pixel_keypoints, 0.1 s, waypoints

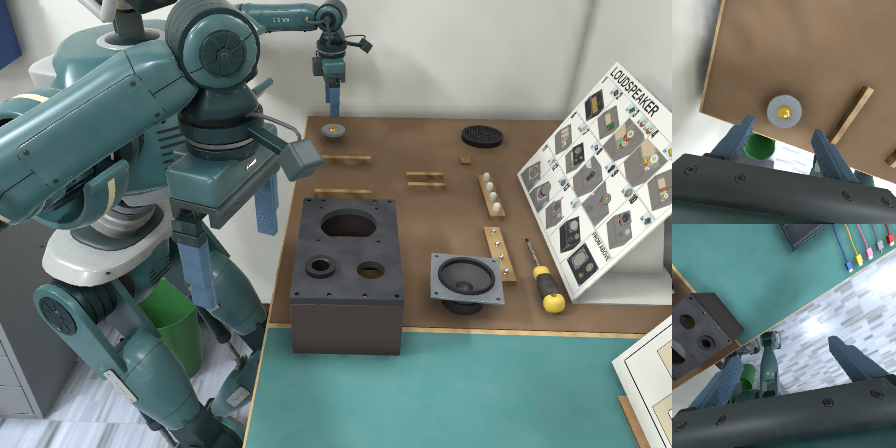R -95 31 564, 0 82 57, -38 53 -76, 110. L -9 -288 1400, 0 82 57, 14 56 -82, 74. Base. Camera 656, 0 -82 -57

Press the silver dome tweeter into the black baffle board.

R389380501433493501365607500 L495247500498332500493309500 B500500500
